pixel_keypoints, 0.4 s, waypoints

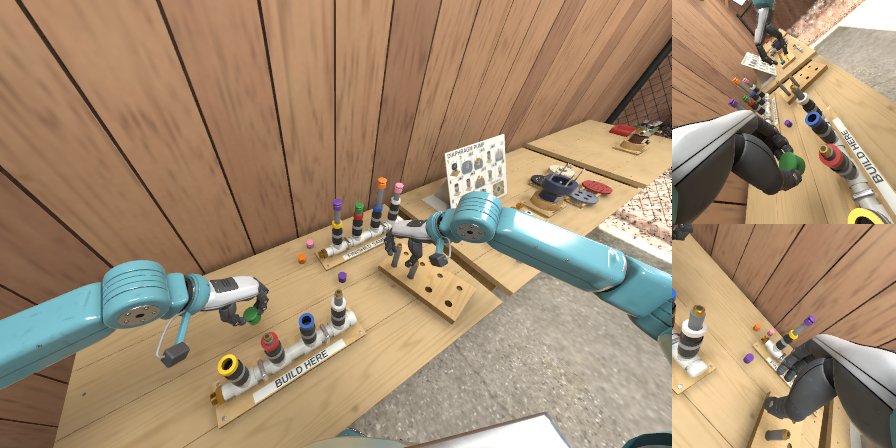R 163 82 570, 0 73 68, -62 -53 58, 36, tips 15 21 124, 22 72 125, 4 72 125. L -182 193 483, 1 73 69, -72 48 -50, 23, tips 15 -26 124, 22 -63 125, 5 -63 125. Base. Camera 701, 0 -73 -68

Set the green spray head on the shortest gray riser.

R573495500572558496553536504t500499500i500500500m500500500 L408609419419661440432648424t502486496i499508498m500505498 B500500500
